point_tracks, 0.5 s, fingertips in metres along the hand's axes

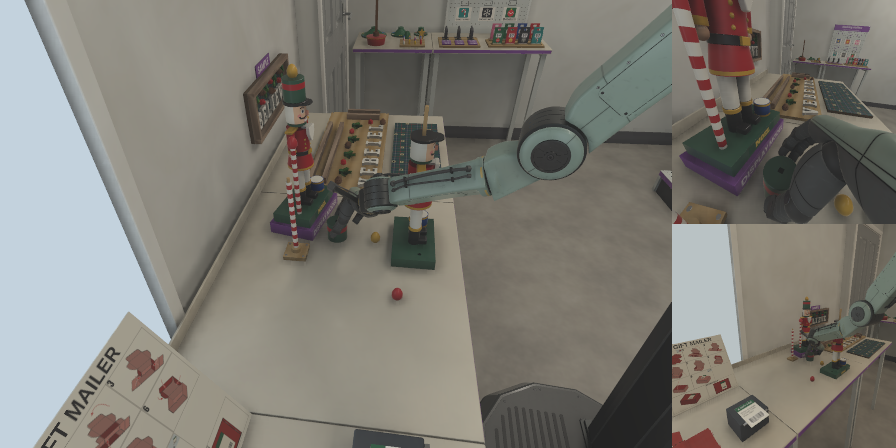R 7 -3 1143, -46 62 64, 26 -59 76, 63, tips 19 15 149, 30 97 150, 8 97 150, -13 49 80. Base. Camera 739, -3 -79 -61
0: (359.3, 192.7, 1.067)
1: (333.5, 231.2, 1.112)
2: (341.3, 213.4, 1.175)
3 thumb: (0.019, 0.015, 0.149)
4 index: (0.030, 0.097, 0.150)
5 middle: (0.008, 0.097, 0.150)
6 ring: (-0.013, 0.049, 0.080)
base: (0.000, 0.000, 0.000)

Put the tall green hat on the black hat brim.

0: (359.3, 192.7, 1.067)
1: (334.3, 229.4, 1.118)
2: (340.6, 215.0, 1.169)
3 thumb: (0.020, 0.022, 0.149)
4 index: (0.030, 0.087, 0.150)
5 middle: (0.008, 0.089, 0.150)
